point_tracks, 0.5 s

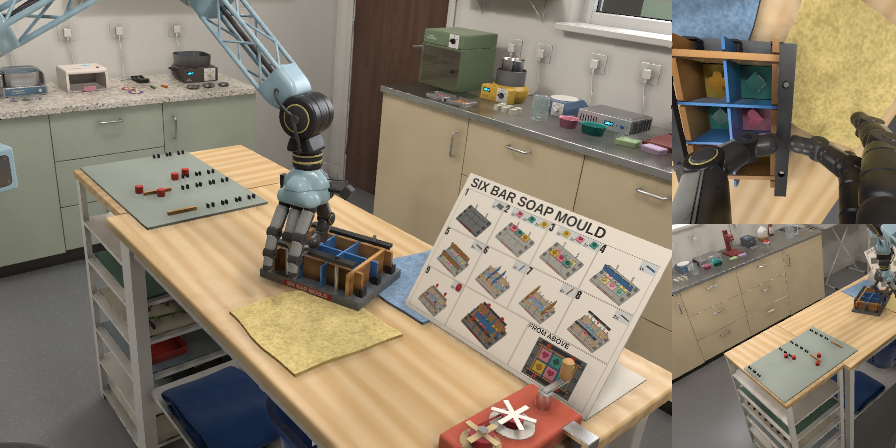R -56 52 1324, 0 94 35, -54 29 -79, 10, tips 0 -18 158, 30 95 176, 0 15 161, -30 95 176. Camera 681, 5 -91 -40
0: (307.0, 192.6, 1.283)
1: (312.0, 245.9, 1.336)
2: (303.6, 250.6, 1.312)
3: (0.000, -0.018, 0.158)
4: (0.030, 0.095, 0.176)
5: (0.000, 0.015, 0.161)
6: (-0.030, 0.095, 0.176)

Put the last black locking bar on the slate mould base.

0: (306.8, 200.2, 1.289)
1: (310.5, 253.8, 1.338)
2: (304.9, 257.0, 1.323)
3: (0.000, -0.011, 0.154)
5: (0.000, 0.003, 0.154)
